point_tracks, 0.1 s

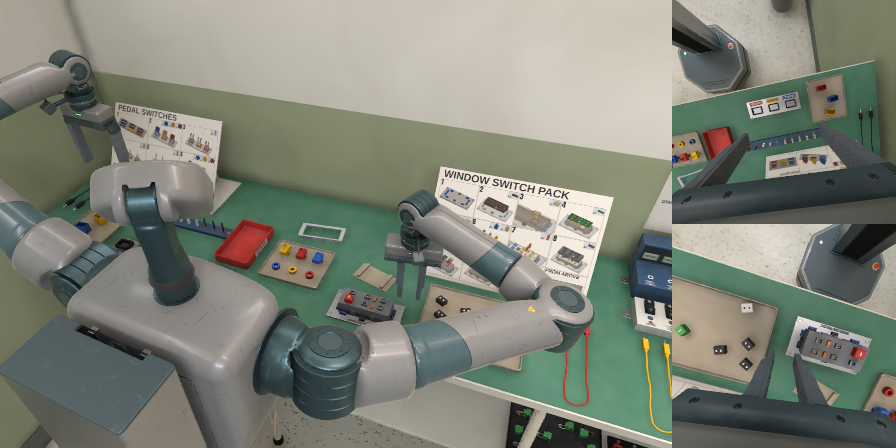R 181 168 1210, 2 77 64, -98 -13 18, 34. L -607 -162 1295, 3 77 64, -91 -25 34, 128. Base. Camera 992, -3 -77 -64
0: (412.2, 255.8, 1.133)
1: (419.2, 292.7, 1.205)
2: (397.3, 289.4, 1.215)
10: (89.9, 120.9, 1.218)
11: (85.2, 156.0, 1.320)
12: (127.0, 167.6, 1.270)
base: (0.000, 0.000, 0.000)

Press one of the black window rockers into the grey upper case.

0: (446.4, 257.0, 1.129)
1: (451.6, 292.8, 1.204)
2: (429.5, 291.3, 1.209)
10: (90.0, 120.9, 1.218)
11: (85.2, 156.0, 1.320)
12: (127.0, 167.7, 1.270)
